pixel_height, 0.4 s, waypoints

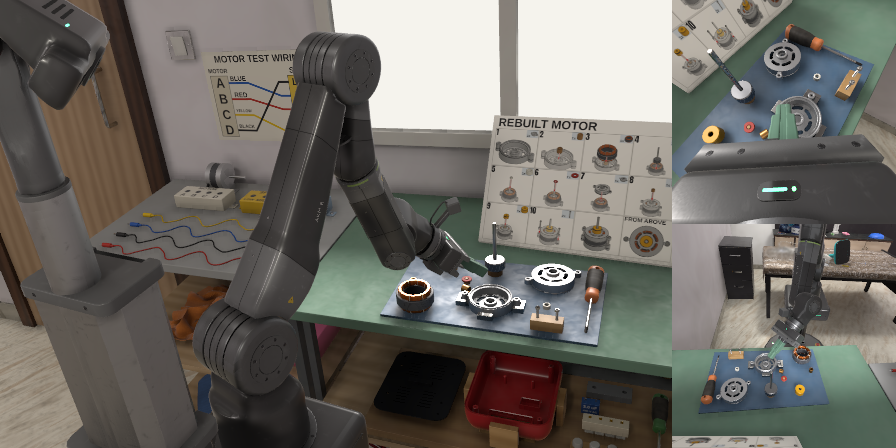R 197 731 1161, 73 66 18, 24 0 -97, 0. Base. Camera 813, -6 45 89, 99 13 0

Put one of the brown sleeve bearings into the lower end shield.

R473263085494485519522 B500500500
